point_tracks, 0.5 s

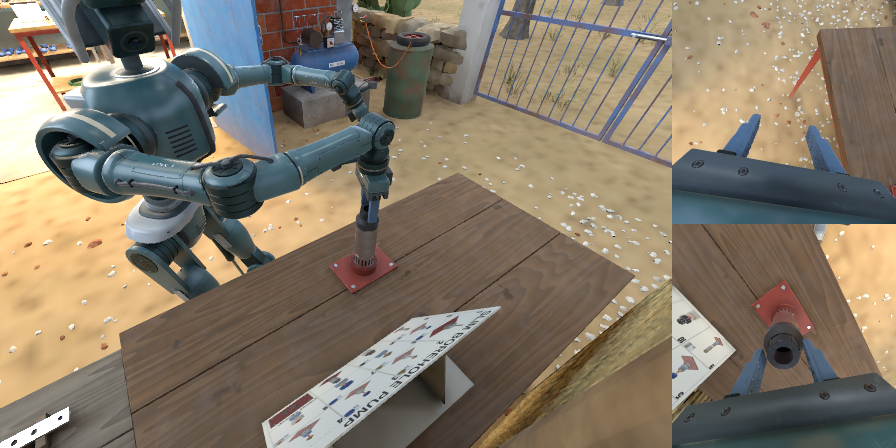R 82 -36 761, 0 73 68, -21 -67 72, 52. L 129 -353 1143, 50 55 67, 23 66 -71, 64. Base. Camera 725, -1 -73 -69
0: (371.4, 167.7, 0.679)
1: (371.9, 218.2, 0.735)
2: (363.7, 200.0, 0.787)
10: (354.7, 103.0, 1.063)
11: (372.9, 134.0, 1.113)
12: (365.9, 124.2, 1.173)
base: (0.000, 0.000, 0.000)

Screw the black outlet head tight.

0: (371.4, 167.6, 0.680)
1: (369.2, 215.9, 0.742)
2: (366.3, 201.9, 0.781)
